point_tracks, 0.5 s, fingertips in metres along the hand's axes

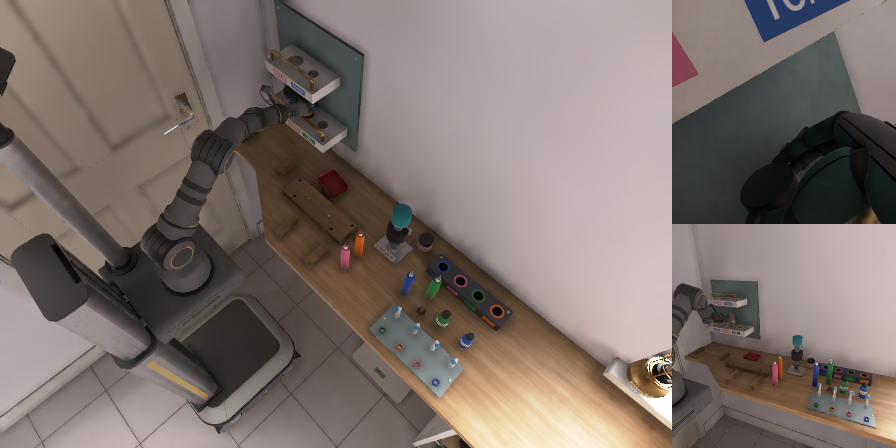R -98 -419 1373, 25 -61 75, 96 24 -13, 38, tips 13 12 104, 17 62 106, 4 63 105. Base. Camera 1223, 1 -52 -86
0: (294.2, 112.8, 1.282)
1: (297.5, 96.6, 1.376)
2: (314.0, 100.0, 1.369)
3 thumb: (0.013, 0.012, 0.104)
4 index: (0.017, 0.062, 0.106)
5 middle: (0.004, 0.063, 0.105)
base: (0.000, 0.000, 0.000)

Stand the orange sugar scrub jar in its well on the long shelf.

0: (294.5, 116.4, 1.295)
1: (299.9, 100.7, 1.388)
2: (312.0, 103.2, 1.383)
3 thumb: (0.015, 0.030, 0.101)
4 index: (0.017, 0.051, 0.103)
5 middle: (0.004, 0.056, 0.104)
